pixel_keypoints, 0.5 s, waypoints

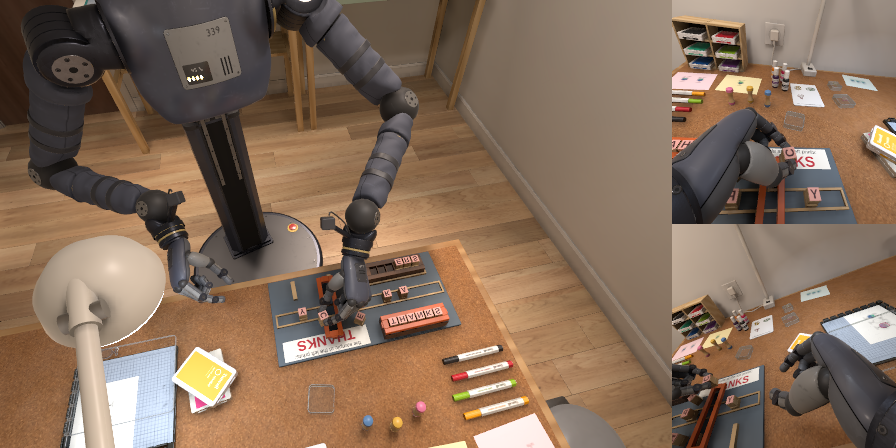R -234 135 761, 80 49 35, -21 77 -60, 15, tips 15 26 124, 15 67 125, 6 43 74, -10 40 66, -21 39 60. L -21 191 774, -60 72 36, -47 -68 57, 5, tips 15 -33 124, 17 -61 125, 7 -45 63, -10 -42 56, -22 -42 51. Base. Camera 811, 0 -61 -79

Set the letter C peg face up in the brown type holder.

R332556500389587498385605503t500500500i500500500m500500500r500500500l500501499 L527527571506598544514603553t503486495i502515495m500501500r500499499l500500499 B500500500
